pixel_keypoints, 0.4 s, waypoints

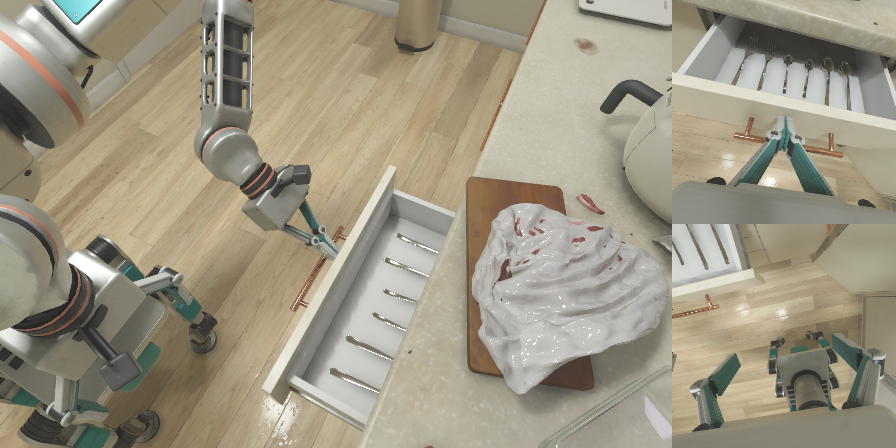R -244 163 497, 1 52 85, -46 76 -46, 144. L -8 51 730, 63 64 43, -46 76 -46, 0. Camera 729, -1 -52 -85

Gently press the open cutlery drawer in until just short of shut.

R259646500 L509515458547586458553568462
